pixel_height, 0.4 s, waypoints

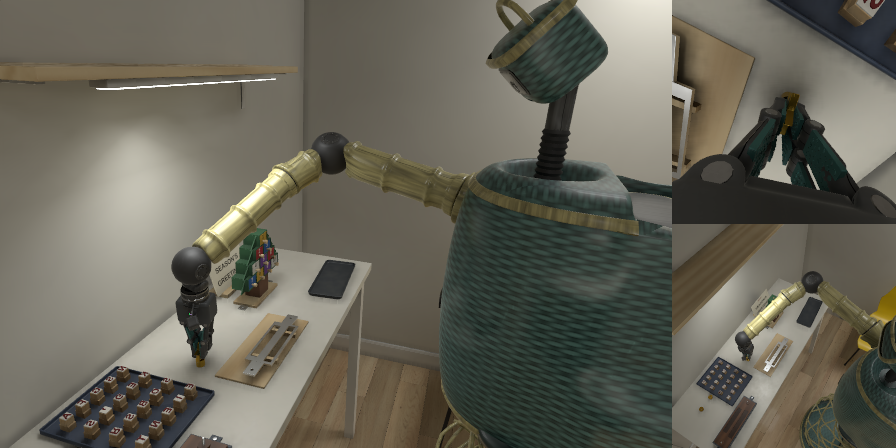R -310 677 944, 1 100 9, -99 0 13, 8. Base. Camera 722, 1 34 94, 100 -3 0

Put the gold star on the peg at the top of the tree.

R201343051500500500492 B500500500
